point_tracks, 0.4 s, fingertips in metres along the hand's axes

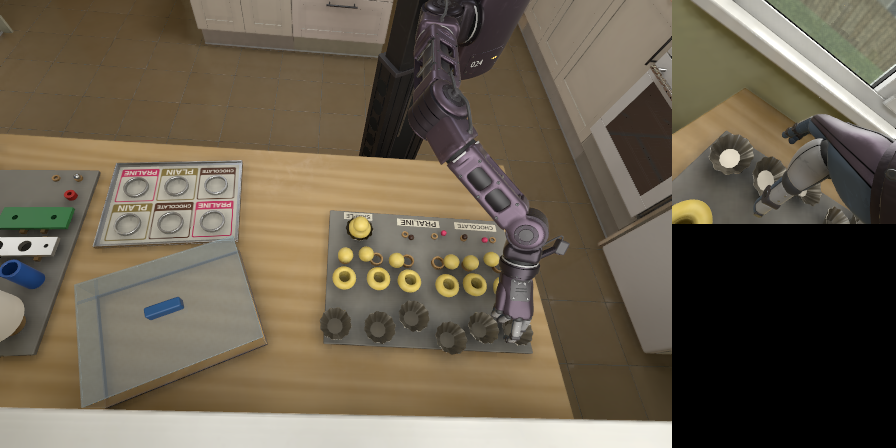R 348 184 687, 5 53 85, -8 85 -52, 81, tips 13 -8 104, 20 86 105, 5 86 105, -9 34 55, -18 33 50. Base. Camera 770, 7 -48 -87
0: (532.1, 292.4, 0.585)
1: (501.4, 289.8, 0.713)
2: (510.8, 338.7, 0.660)
3 thumb: (0.013, -0.008, 0.104)
4 index: (0.020, 0.086, 0.105)
5 middle: (0.005, 0.086, 0.105)
6 ring: (-0.009, 0.034, 0.055)
7 little: (-0.018, 0.033, 0.050)
base: (0.000, 0.000, 0.000)

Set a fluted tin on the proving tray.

0: (520.2, 304.0, 0.604)
1: (494.0, 300.1, 0.731)
2: (500.2, 348.1, 0.678)
3 thumb: (0.013, -0.007, 0.105)
4 index: (0.020, 0.086, 0.106)
